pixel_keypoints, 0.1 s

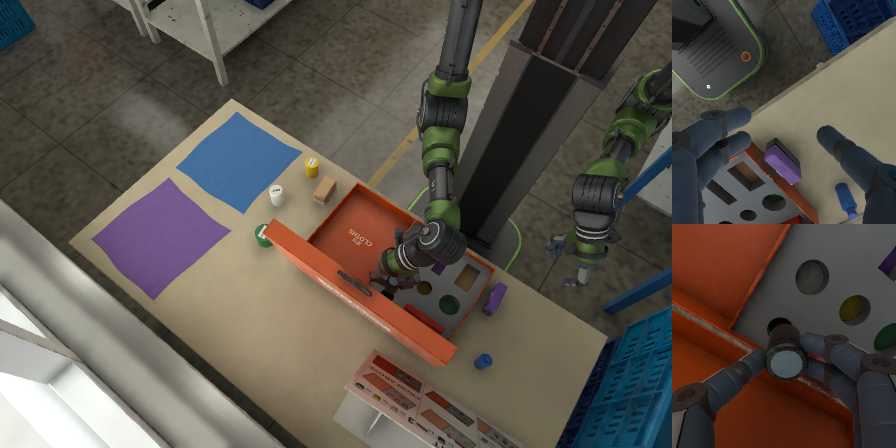R 137 139 1113, -1 45 89, 100 -4 2, 25, tips 0 -21 144, 12 21 146, -12 21 146. L 534 101 1095, -1 46 89, 22 87 -44, 55, tips 0 37 146, 12 -35 146, -12 -35 147. Base. Camera 1964, 1 -46 -89

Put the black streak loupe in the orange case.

R559566522547594520559593520t500511496i500490497m500490497 L748531500731586499715539501t500500500i500500500m500500500 B500500500
